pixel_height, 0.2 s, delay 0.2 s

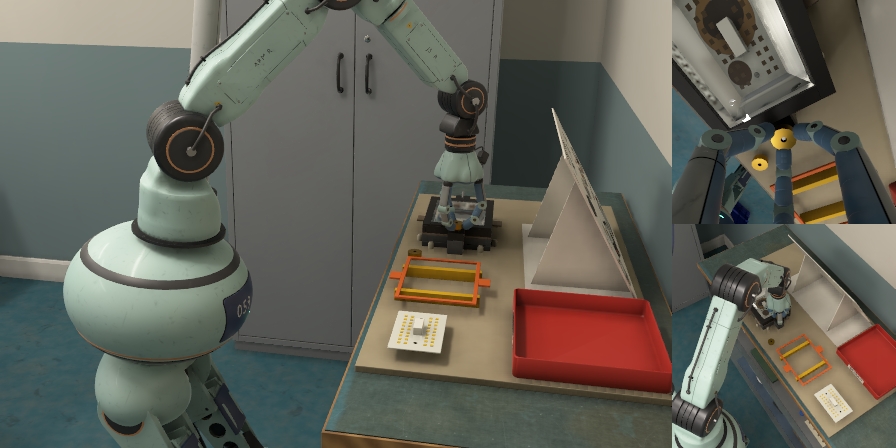R 245 540 1536, 1 100 0, 34 0 -94, 22, tips 0 -20 145, 16 10 146, -16 9 146. Base. Camera 617, 0 33 94, 100 -1 0

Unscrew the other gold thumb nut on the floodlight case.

R455221077499398500485t500518491i475483482m524487484
